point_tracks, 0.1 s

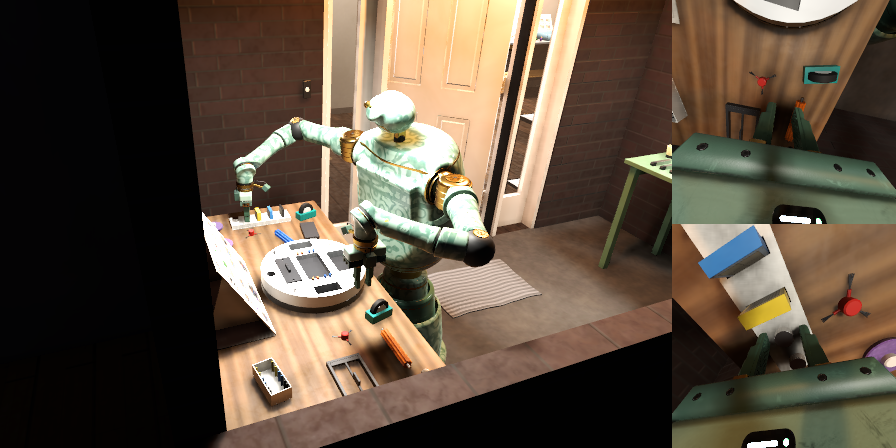R -361 -32 2070, -3 87 48, 15 48 -86, 42. L 76 165 1444, -2 88 48, 93 -16 34, 24. Base. Camera 1022, 3 -87 -49
0: (244.5, 188.4, 2.012)
1: (246.1, 211.6, 2.097)
2: (246.1, 218.8, 2.043)
10: (363.9, 245.1, 1.386)
11: (368.8, 279.8, 1.451)
12: (354.7, 282.9, 1.436)
base: (0.000, 0.000, 0.000)

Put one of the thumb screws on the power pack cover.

0: (244.4, 188.4, 2.012)
1: (246.0, 212.1, 2.094)
2: (246.0, 218.5, 2.046)
